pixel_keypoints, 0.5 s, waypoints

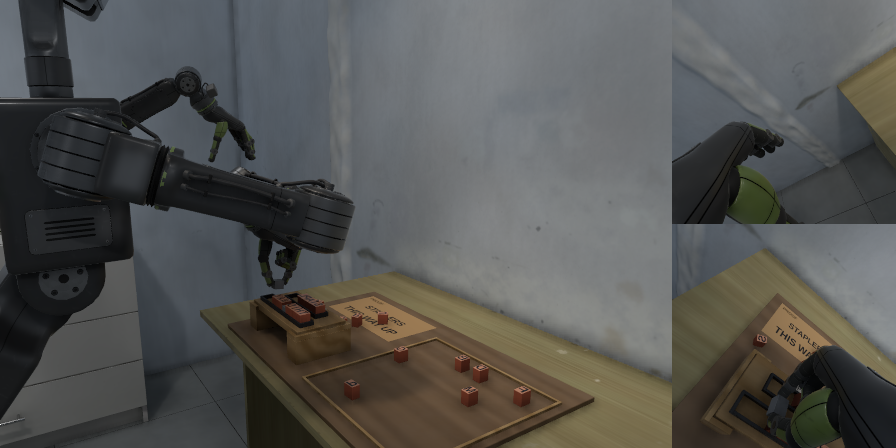R -123 117 1107, -7 98 16, 84 -3 55, 8, tips 15 31 124, 15 64 125, 7 45 62, -10 43 56, -22 42 51. L -281 -182 1423, 1 98 20, -81 13 -58, 96, tips 15 12 123, 21 -106 124, 4 -106 125, -13 -107 122, -28 -104 102. Base. Camera 462, -1 -98 -20

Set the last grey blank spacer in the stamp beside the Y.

R441503498434588499442586495t501509497i501492498m500499501r500500500l500500501 L394331500 B499499500
